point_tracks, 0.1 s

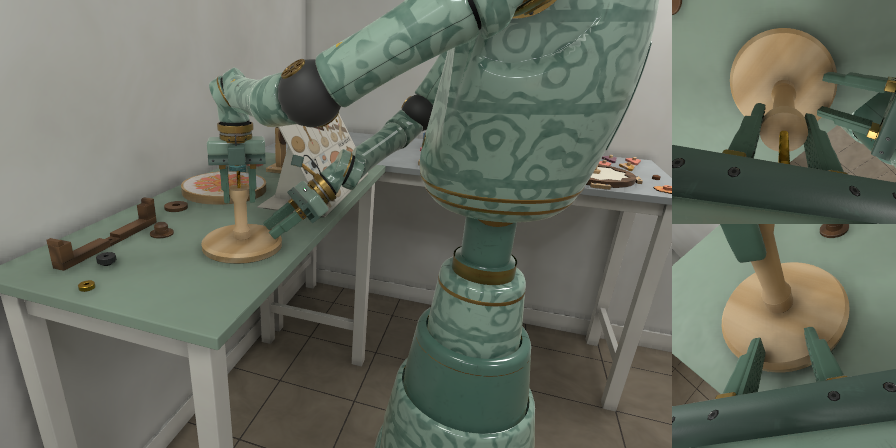R -138 8 1018, -78 62 -6, -35 -36 86, 44. L -200 -58 966, -2 93 38, 99 -5 17, 41. Base. Camera 434, 2 -92 -38
0: (314.9, 193.2, 1.025)
1: (275.4, 232.4, 0.991)
2: (268.6, 221.6, 1.046)
10: (235.2, 137.9, 0.921)
11: (253.5, 194.8, 0.971)
12: (223.8, 195.9, 0.961)
base: (0.000, 0.000, 0.000)

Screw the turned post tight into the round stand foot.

0: (315.0, 194.5, 1.027)
1: (275.9, 234.0, 0.993)
2: (269.1, 223.2, 1.049)
10: (235.1, 138.0, 0.921)
11: (257.3, 194.7, 0.973)
12: (219.7, 196.1, 0.960)
